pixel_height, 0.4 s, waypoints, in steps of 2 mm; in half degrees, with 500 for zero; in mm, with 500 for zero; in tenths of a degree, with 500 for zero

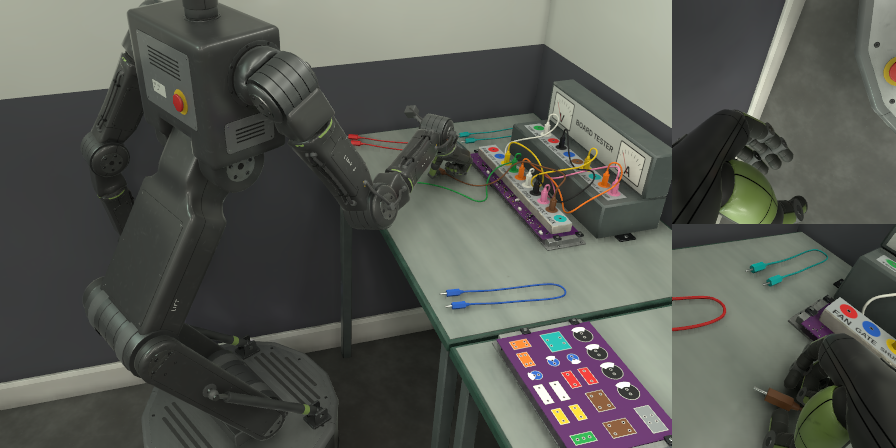R 261 873 1531, -17 96 23, 80 0 60, 12, tips 18 28 106, 18 66 108, 6 43 75, -10 40 66, -21 39 59. L -583 1230 1395, -32 65 -68, 6 -71 -70, 36, tips 15 -21 124, 21 -72 126, 4 -73 125, -12 -73 122, -27 -75 109. Base. Camera 1668, 0 55 83, 100 1 0

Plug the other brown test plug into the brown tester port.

R441175396500500500491t500505500i501492500m500500500r500500499l501500499 L120319219499500500501t500500500i500500500m500500500r500500500l500499500 B500500500
